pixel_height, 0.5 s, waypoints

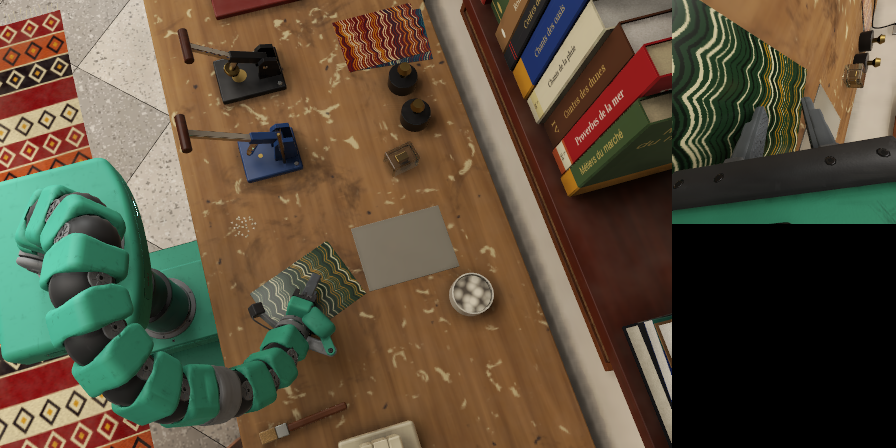R -52 1267 242, 27 58 77, 20 -81 55, 39. Camera 1300, 0 96 29, 100 0 0

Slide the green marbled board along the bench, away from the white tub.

R284294030500500500501
